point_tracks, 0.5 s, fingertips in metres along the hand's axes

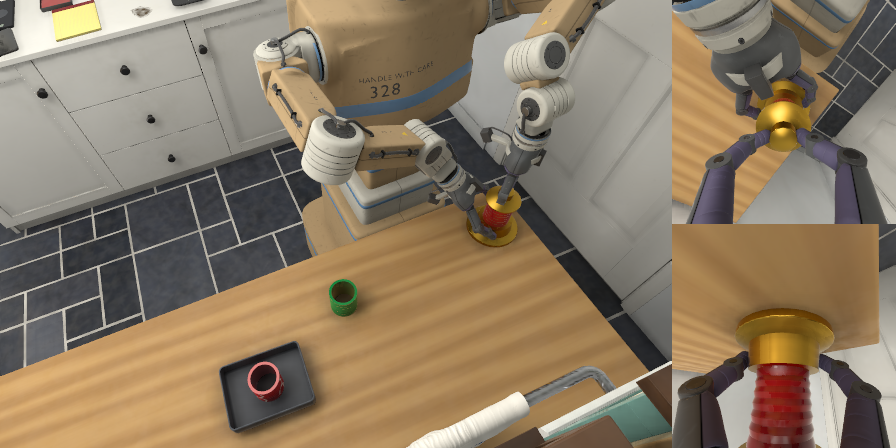R 362 -12 993, 71 54 45, 28 -80 53, 72, tips 0 -45 146, 0 44 147. L 361 -69 909, 5 57 82, 54 -71 45, 25, tips 0 20 145, 0 -21 146. Base. Camera 860, -5 -56 -82
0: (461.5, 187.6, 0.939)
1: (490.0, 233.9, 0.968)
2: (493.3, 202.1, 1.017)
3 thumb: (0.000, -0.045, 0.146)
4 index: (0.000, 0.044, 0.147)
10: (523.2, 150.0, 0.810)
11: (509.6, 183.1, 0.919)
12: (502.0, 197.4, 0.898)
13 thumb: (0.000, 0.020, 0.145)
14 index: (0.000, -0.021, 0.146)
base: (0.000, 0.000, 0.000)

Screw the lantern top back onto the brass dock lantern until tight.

0: (461.4, 187.7, 0.940)
1: (490.2, 231.3, 0.973)
2: (492.9, 204.5, 1.014)
3 thumb: (0.000, -0.006, 0.136)
4 index: (0.000, -0.009, 0.128)
10: (523.1, 149.5, 0.810)
11: (513.0, 190.1, 0.907)
12: (498.4, 189.1, 0.910)
13 thumb: (0.000, 0.002, 0.137)
14 index: (0.000, 0.008, 0.133)
